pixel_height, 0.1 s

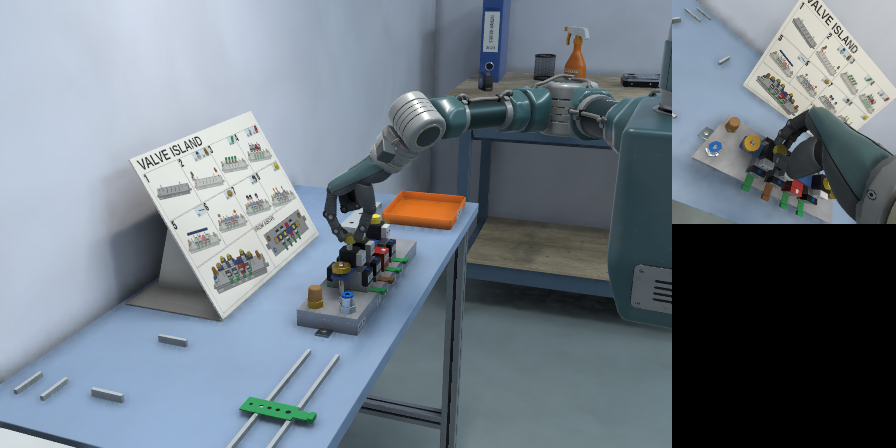R 18 427 1132, -1 100 0, -93 -1 36, 11, tips 15 33 123, 24 58 125, 6 60 125, -10 40 58, -21 40 53. Base. Camera 556, 0 34 94, 100 1 0

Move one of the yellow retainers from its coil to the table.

R349230133500500500489t503526489i497487494m500486493r499501499l500500499 B500500500
